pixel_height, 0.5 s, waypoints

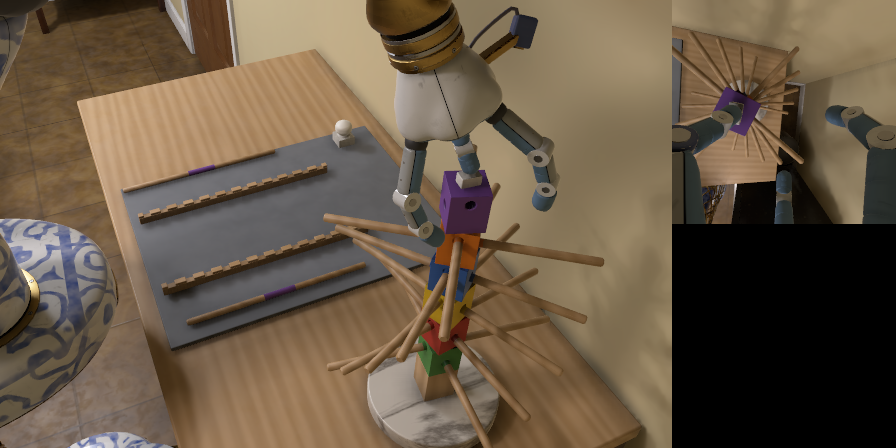R 130 390 453, 39 92 -7, 2 -8 -100, 95, tips 0 -56 147, 47 27 147, -48 28 147. Base. Camera 807, 0 68 73, 100 0 0

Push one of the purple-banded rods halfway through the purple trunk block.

R480186426497500501501t500500499i500500500m500500500 B500500500
